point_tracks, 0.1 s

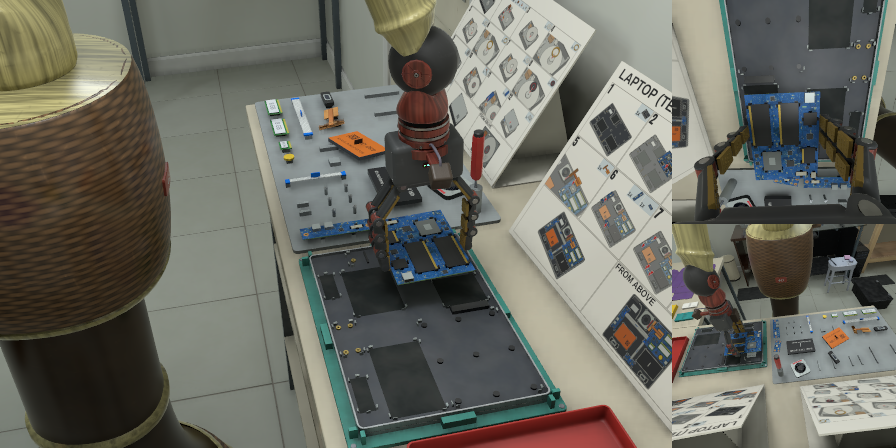R 123 34 1041, 7 82 57, -98 17 -12, 107. Camera 1539, -5 -83 -56
0: (422.9, 173.7, 0.972)
1: (467.0, 239.4, 1.049)
2: (378.7, 255.4, 1.034)

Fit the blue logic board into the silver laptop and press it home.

0: (445.7, 200.1, 0.918)
1: (488.7, 268.3, 0.992)
2: (401.9, 285.2, 0.979)
